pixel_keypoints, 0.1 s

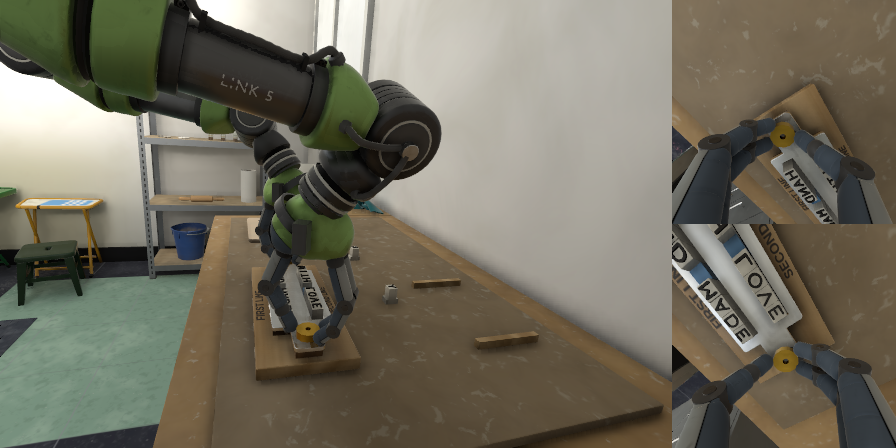R -34 116 393, -7 96 27, 97 13 -20, 22, tips 0 -20 146, 12 19 147, -12 19 147. L -88 54 603, -7 96 27, 91 17 -37, 21, tips 0 19 146, 12 -18 147, -12 -19 146. Base. Camera 1080, 7 -96 -27

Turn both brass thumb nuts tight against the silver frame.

R476500501461642501480651500t500508496i500494497m500493497 L451446500455547502445542498t500493497i500504498m500503498 B500500500
